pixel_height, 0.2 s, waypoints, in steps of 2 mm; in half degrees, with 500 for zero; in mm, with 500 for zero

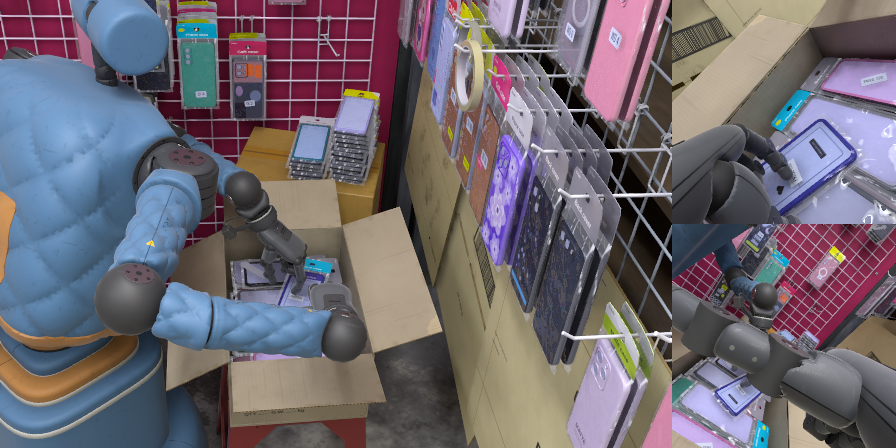R 28 949 982, -2 93 38, -6 -38 92, 43, tips 125 11 37, 28 100 125, 6 41 65, -13 37 59. L -51 1094 1251, -9 100 1, -97 -9 22, 17, tips 14 -28 123, 26 -78 124, 6 -44 73, -13 -41 65. Camera 1684, 3 60 80, 100 -6 0

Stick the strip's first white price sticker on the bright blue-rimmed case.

R320323367500500500499t500500500i500500500m500500500r500500500 L283281296t500500500i500500500m500500499r500500499
